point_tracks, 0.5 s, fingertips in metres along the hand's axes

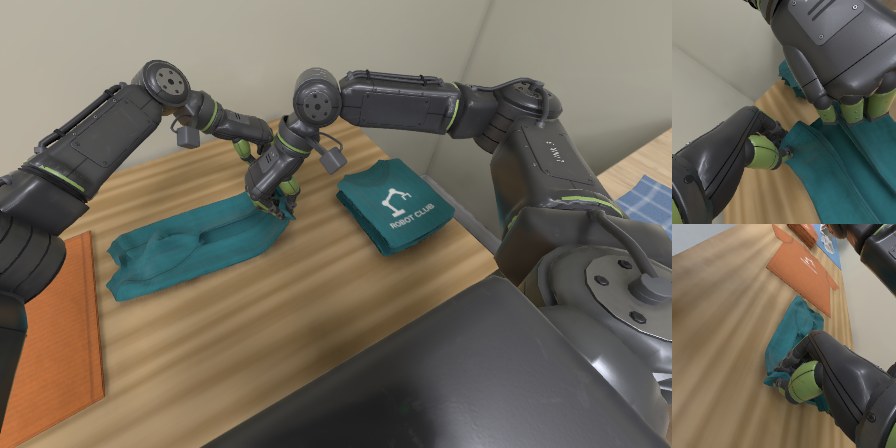R -107 -22 510, 5 55 83, -92 35 -18, 2, tips 15 30 124, 21 47 124, 4 48 126, -13 47 122, -28 49 109. L -157 -123 580, 5 56 83, -92 34 -18, 1, tips 15 -40 125, 22 -56 126, 3 -55 127, -12 -47 121, -28 -50 109. Base. Head -28 55. Camera 496, 0 -57 -82
0: (262.2, 165.9, 0.410)
1: (285.1, 209.4, 0.512)
2: (274.1, 213.4, 0.508)
3 thumb: (0.015, 0.030, 0.124)
4 index: (0.021, 0.047, 0.124)
5 middle: (0.004, 0.048, 0.126)
6 ring: (-0.013, 0.047, 0.122)
7 little: (-0.028, 0.049, 0.109)
10: (245.1, 118.3, 0.480)
11: (258.6, 168.4, 0.578)
12: (267.9, 165.4, 0.582)
13 thumb: (0.015, -0.040, 0.125)
14 index: (0.022, -0.056, 0.126)
15 middle: (0.003, -0.055, 0.127)
16 ring: (-0.012, -0.047, 0.121)
17 little: (-0.028, -0.050, 0.109)
base: (0.000, 0.000, 0.000)
head: (-0.487, 0.959)

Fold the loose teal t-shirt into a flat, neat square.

0: (256.9, 163.4, 0.403)
1: (281.8, 207.8, 0.505)
2: (271.7, 211.5, 0.501)
3 thumb: (0.019, 0.063, 0.109)
4 index: (0.019, 0.029, 0.115)
5 middle: (0.005, 0.037, 0.120)
6 ring: (-0.013, 0.048, 0.122)
10: (240.3, 115.7, 0.474)
11: (256.2, 166.5, 0.572)
12: (265.1, 163.5, 0.575)
13 thumb: (0.020, -0.077, 0.105)
14 index: (0.019, -0.035, 0.117)
15 middle: (0.005, -0.042, 0.120)
